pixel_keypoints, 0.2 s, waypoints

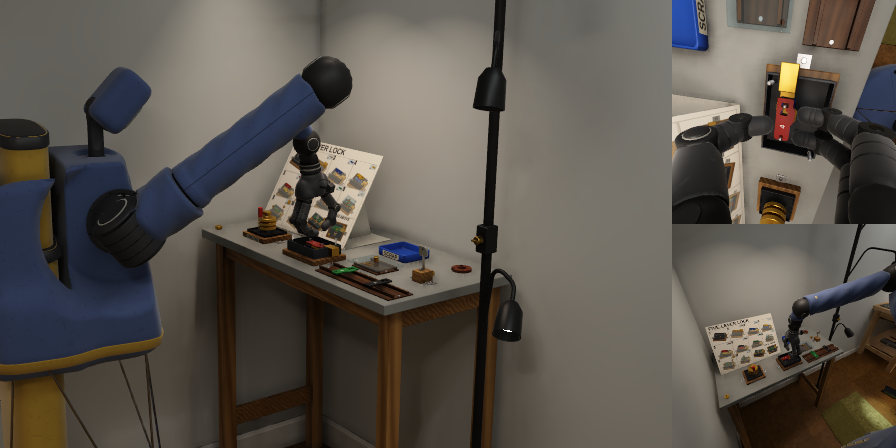R -49 22 2804, 12 94 33, -74 31 -59, 24, tips 0 -24 160, 15 24 161, -15 21 159. Base. Camera 1658, 1 -97 -25

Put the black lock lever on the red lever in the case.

R479453478495502485484516482t500499499i500500499m500502500 B500500500
